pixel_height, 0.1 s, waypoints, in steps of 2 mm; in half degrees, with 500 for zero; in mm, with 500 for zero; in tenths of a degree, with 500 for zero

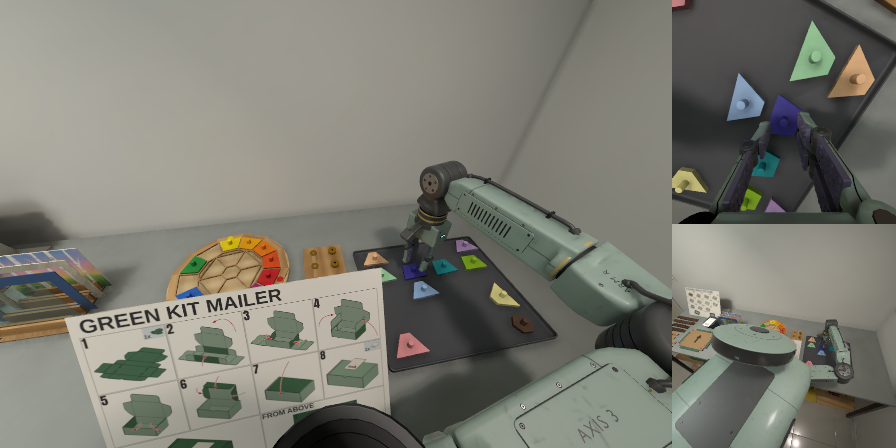R 221 488 433, 0 100 0, -56 0 83, 34. Base. Camera 1348, 0 64 77, 100 0 0

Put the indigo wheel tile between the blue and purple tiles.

R414263422 B500500500
